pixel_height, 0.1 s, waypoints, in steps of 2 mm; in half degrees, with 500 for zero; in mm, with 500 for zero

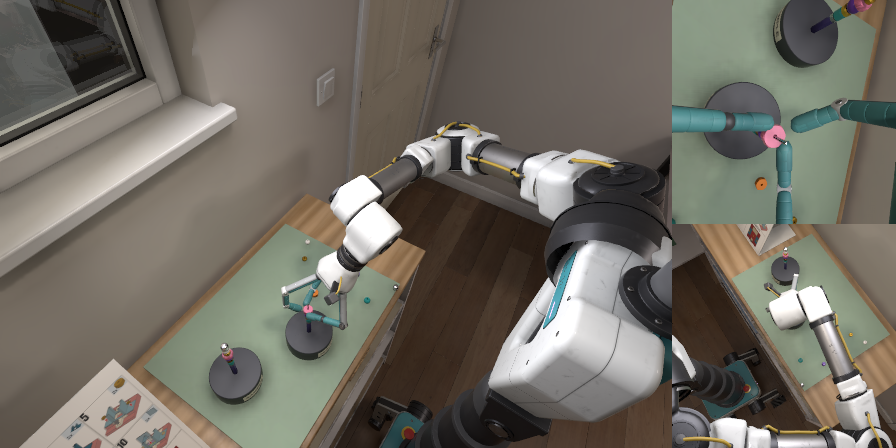R -53 765 406, -50 86 -13, -64 -26 73, 19, tips 0 -17 168, 12 7 166, -15 9 167. Camera 1763, 3 75 66, 100 -4 0

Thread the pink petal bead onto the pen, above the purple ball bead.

R297316497500499500502t500499500i500500500m499501500
